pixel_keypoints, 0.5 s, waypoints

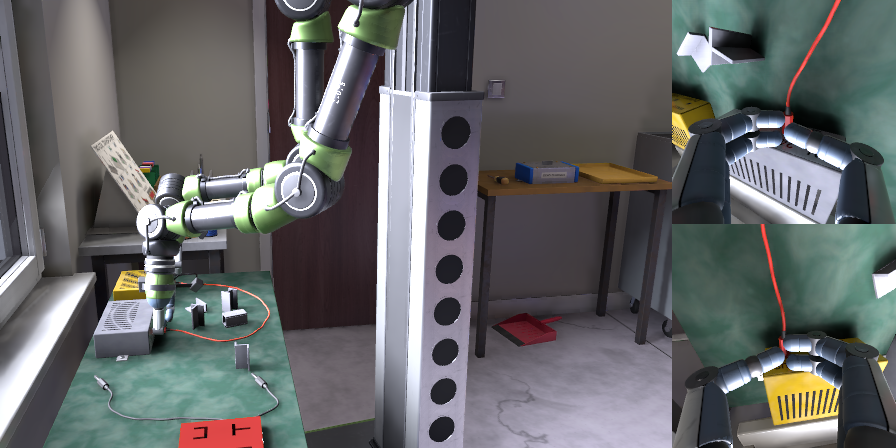R -419 135 1654, -4 99 15, 20 16 -97, 0, tips 0 -8 125, 12 8 128, -12 9 128. L -371 215 1374, -11 77 62, 7 63 -77, 0, tips 0 9 125, 12 -8 128, -12 -9 128. Base. Camera 610, 0 -96 -26

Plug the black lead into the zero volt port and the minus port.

R360494454349562455344564437t500487504i500512502m500511502 L319556448318629446327605461t500513505i500487503m500488502 B499500500
